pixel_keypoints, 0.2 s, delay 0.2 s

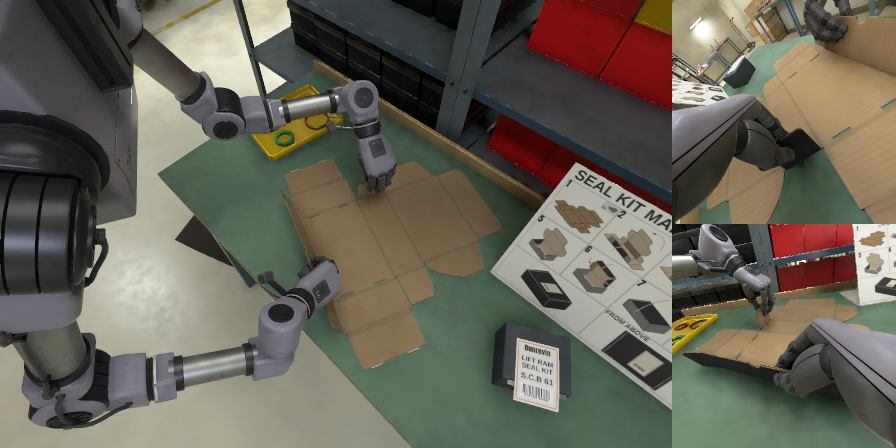R -52 91 865, -22 -18 96, 90 -41 13, 0, tips 15 39 124, 21 51 125, 5 54 125, -12 56 121, -30 54 109. L 91 -99 979, 7 52 85, -36 -78 51, 0, tips 15 -39 125, 21 -52 126, 5 -52 125, -11 -52 122, -28 -49 109. Base. Camera 841, -6 -52 -85

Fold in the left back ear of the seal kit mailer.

R465579508457556509466551508t502516494i499492497m500496498r500499499l500499500 L530397497527438500531450495t502481493i499510496m500505498r500505499l500500500 B500500500
